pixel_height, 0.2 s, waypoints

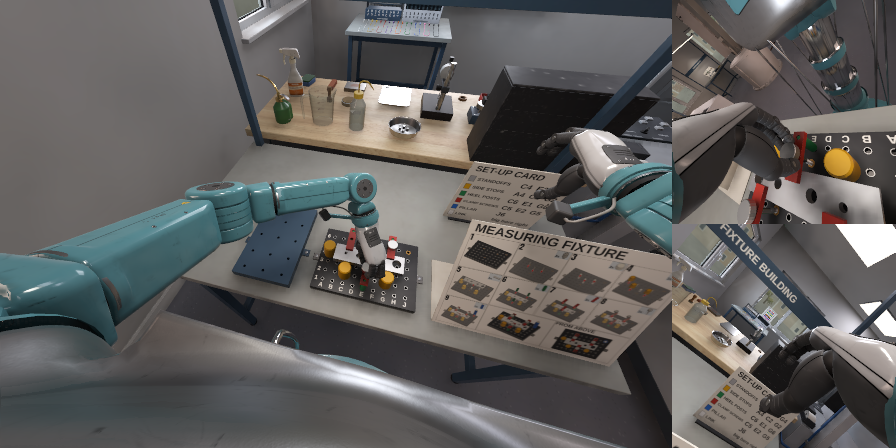R 378 275 321, 14 83 54, 20 -56 80, 65, tips 15 6 125, 24 87 125, 7 87 126. L 83 560 272, 0 100 0, -46 0 89, 21, tips 15 -28 124, 25 -64 125, 6 -65 125. Base. Head 14 53. Camera 659, 0 80 60, 100 0 0

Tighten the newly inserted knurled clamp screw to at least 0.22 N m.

R545171384499500500501t500500500i500500500m500500500 L366266099501556500485t501484496i498509497m500508497 B500500500
